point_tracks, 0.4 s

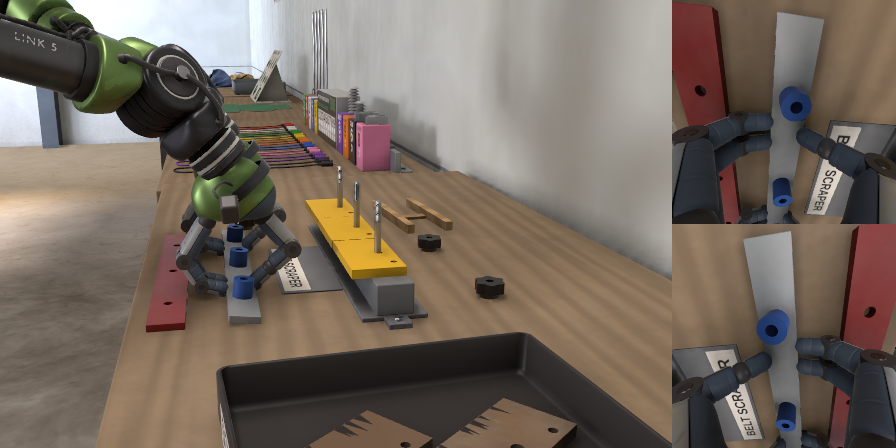R -110 77 812, 1 97 25, -98 6 -16, 22, tips 0 -20 126, 12 19 129, -12 19 129. L -137 38 958, 1 97 25, 99 -5 16, 22, tips 0 21 127, 12 -19 130, -12 -19 130. Base. Camera 280, -1 -97 -25
0: (232.4, 187.0, 0.781)
1: (256.4, 289.6, 0.815)
2: (218.8, 292.3, 0.808)
3: (0.000, -0.020, 0.126)
4: (0.012, 0.019, 0.129)
5: (-0.012, 0.019, 0.129)
10: (227.9, 162.7, 0.929)
11: (248.1, 250.7, 0.962)
12: (216.4, 252.6, 0.955)
13: (0.000, 0.021, 0.127)
14: (0.012, -0.019, 0.130)
15: (-0.012, -0.019, 0.130)
base: (0.000, 0.000, 0.000)

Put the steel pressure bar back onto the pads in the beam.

0: (233.0, 178.6, 0.778)
1: (250.0, 282.5, 0.811)
2: (225.5, 284.2, 0.806)
3: (0.000, -0.005, 0.118)
4: (0.012, 0.008, 0.124)
5: (-0.012, 0.007, 0.124)
10: (228.6, 154.5, 0.927)
11: (242.8, 243.3, 0.959)
12: (222.6, 244.4, 0.954)
13: (0.000, 0.004, 0.118)
14: (0.012, -0.006, 0.124)
15: (-0.012, -0.006, 0.124)
